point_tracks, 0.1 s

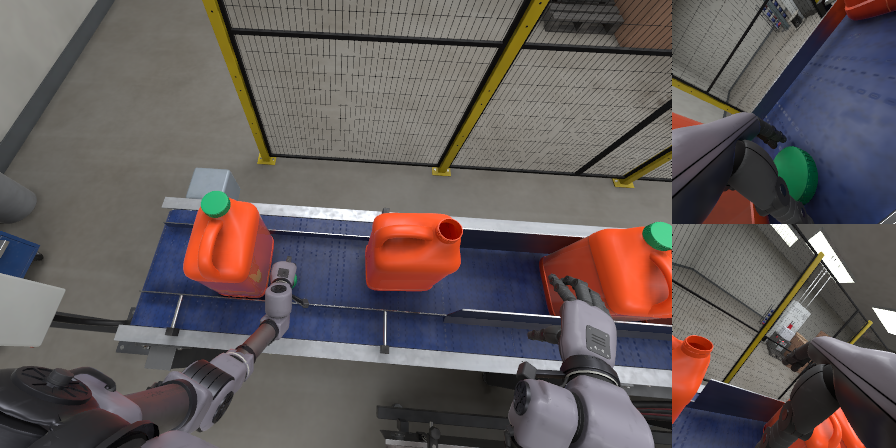R 402 161 558, 19 2 98, 39 -92 -6, 96, tips 15 -12 123, 26 105 124, 5 106 125, -16 106 122, -40 102 103. L -173 194 1036, -22 38 90, -15 90 -41, 96, tips 16 10 124, 26 -102 125, 5 -104 125, -11 -40 66, -27 -38 60. Base. Head 26 66. Camera 1497, 0 -41 -91
0: (587.4, 329.0, 0.440)
1: (532.6, 334.7, 0.561)
2: (559.1, 280.0, 0.554)
3: (0.015, -0.012, 0.123)
4: (0.026, 0.105, 0.124)
5: (0.005, 0.106, 0.125)
6: (-0.016, 0.106, 0.122)
7: (-0.040, 0.102, 0.103)
10: (288.9, 270.0, 0.928)
11: (282.6, 294.1, 1.012)
12: (289.8, 262.2, 1.060)
13: (0.016, 0.010, 0.124)
14: (0.026, -0.102, 0.125)
15: (0.005, -0.104, 0.125)
16: (-0.011, -0.040, 0.066)
17: (-0.027, -0.038, 0.060)
base: (0.000, 0.000, 0.000)
head: (0.450, 1.151)

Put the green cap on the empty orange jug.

0: (587.4, 329.1, 0.440)
1: (532.6, 334.9, 0.561)
2: (559.0, 280.1, 0.554)
10: (288.7, 270.4, 0.932)
11: (282.6, 294.4, 1.017)
12: (289.7, 262.5, 1.064)
13: (0.015, 0.010, 0.124)
14: (0.026, -0.104, 0.125)
15: (0.005, -0.103, 0.125)
16: (-0.011, -0.039, 0.067)
17: (-0.027, -0.038, 0.059)
